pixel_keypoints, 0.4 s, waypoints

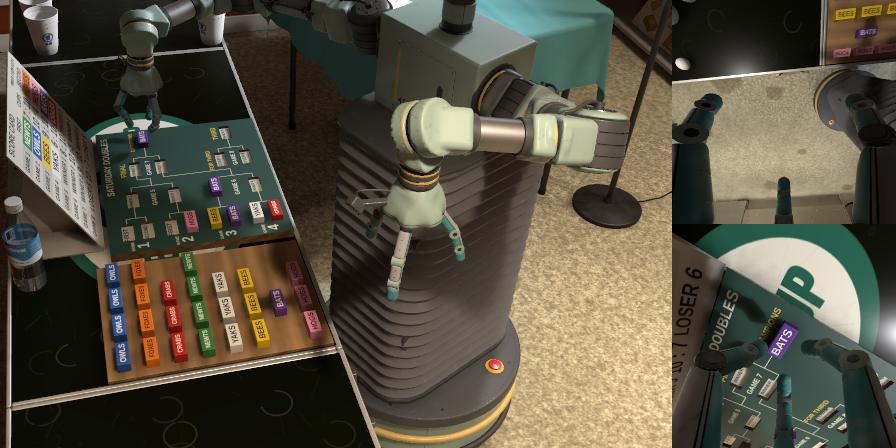R -462 -246 2098, -9 79 61, 96 -9 26, 45, tips 0 -30 147, 27 15 146, -26 15 147. L 110 53 1348, -4 78 63, -65 -50 57, 142, tips 0 82 147, 71 -41 147, -71 -41 147. Base. Camera 1928, 5 -78 -63

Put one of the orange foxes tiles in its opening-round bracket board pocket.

R306279500292347500323344501t500500500i500501501m499500501 L578456501535509501608591500 B522530500
